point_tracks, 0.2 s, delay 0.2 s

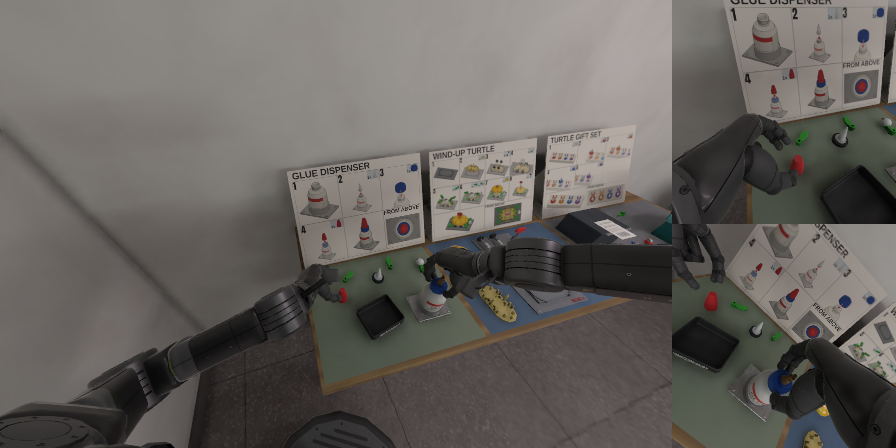R 250 146 543, 1 74 67, -40 -61 68, 36, tips 15 21 124, 24 72 125, 6 72 125, -10 43 56, -22 42 51. L -5 167 583, 56 48 68, 31 64 -71, 39, tips 15 -20 124, 24 -74 126, 6 -73 125, -10 -41 66, -22 -39 60. Base. Camera 581, -1 -74 -67
0: (455.5, 251.0, 0.462)
1: (446.7, 293.0, 0.524)
2: (430.1, 274.5, 0.562)
3: (0.015, 0.021, 0.124)
4: (0.024, 0.072, 0.125)
5: (0.006, 0.072, 0.125)
6: (-0.010, 0.043, 0.056)
7: (-0.022, 0.042, 0.051)
10: (302.6, 271.8, 0.502)
11: (336.6, 296.8, 0.562)
12: (329.8, 277.9, 0.604)
13: (0.015, -0.020, 0.124)
14: (0.024, -0.074, 0.126)
15: (0.006, -0.073, 0.125)
16: (-0.010, -0.041, 0.066)
17: (-0.022, -0.039, 0.060)
base: (0.000, 0.000, 0.000)

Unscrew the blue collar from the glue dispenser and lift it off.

0: (455.5, 251.3, 0.463)
1: (441.9, 295.4, 0.520)
2: (434.7, 273.1, 0.566)
3: (0.015, 0.018, 0.125)
4: (0.024, 0.075, 0.125)
5: (0.006, 0.074, 0.125)
6: (-0.010, 0.041, 0.061)
7: (-0.022, 0.040, 0.055)
10: (302.6, 271.9, 0.502)
11: (336.7, 296.9, 0.562)
12: (329.8, 277.8, 0.604)
15: (0.006, -0.074, 0.125)
17: (-0.021, -0.039, 0.060)
